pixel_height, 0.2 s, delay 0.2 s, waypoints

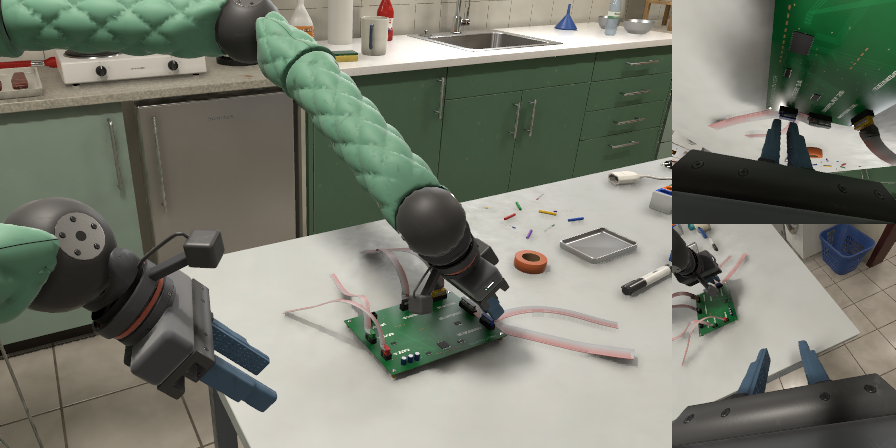R -69 369 434, 69 71 17, 23 0 -97, 41. L 235 492 741, 53 80 27, -46 0 89, 10. Camera 536, 0 43 90, 100 -1 0

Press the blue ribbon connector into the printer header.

R254375169500499500500 L489305047500500501500
